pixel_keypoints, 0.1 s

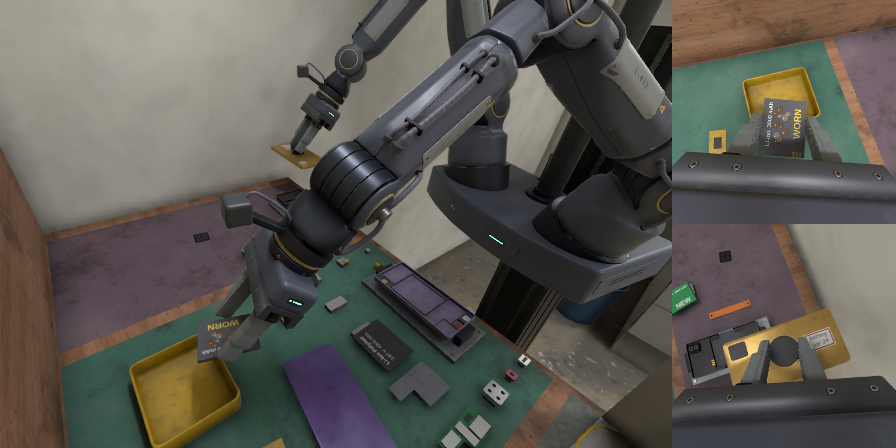R -95 -198 800, -58 77 24, -40 -53 75, 32. L -126 123 379, -65 73 23, -33 -54 77, 52. Base. Camera 423, 9 -83 -55

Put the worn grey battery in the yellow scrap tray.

R489318500463383515460378485 L452550500389624496393692505
